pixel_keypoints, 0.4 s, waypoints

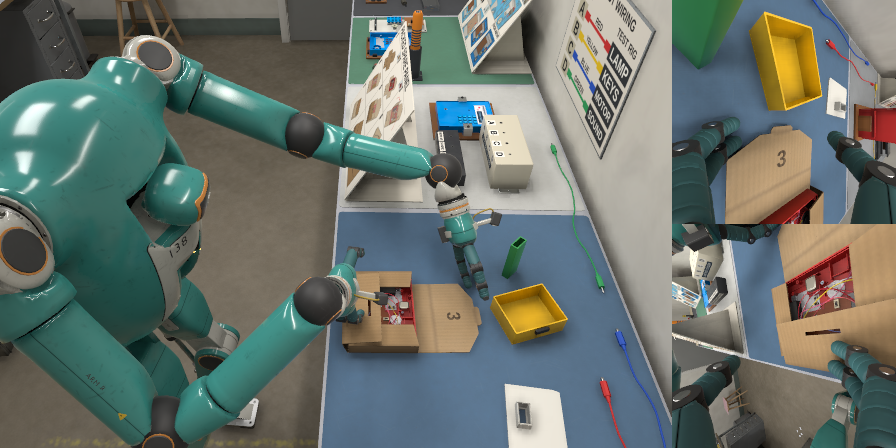R 40 112 993, 28 -1 96, -9 100 4, 98, tips 0 -57 146, 12 59 147, -12 57 146. L 280 121 1026, 30 95 7, -8 10 -99, 95, tips 0 57 146, 12 -56 147, -12 -55 147. Base. Camera 881, -3 -70 -72

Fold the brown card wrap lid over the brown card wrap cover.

R476595515499542515506628505t500500500i500500499m500500500 L618508496641606492630585498t500500500i500500500m500494500 B500500500
